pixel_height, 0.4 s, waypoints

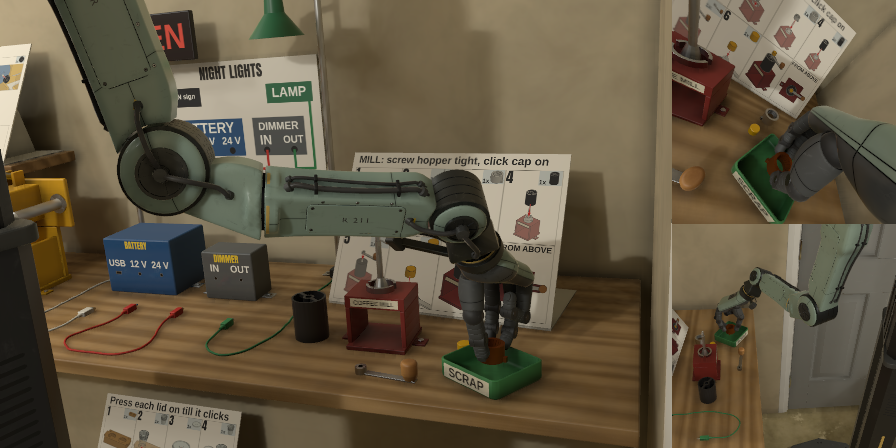R 185 440 950, -1 100 0, 61 1 79, 28, tips 19 31 148, 31 77 150, 8 79 149, -14 52 67. Camera 494, -2 25 97, 100 8 0

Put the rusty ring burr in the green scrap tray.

R490354033499501499485t506538485i497480493m499483494r500500500
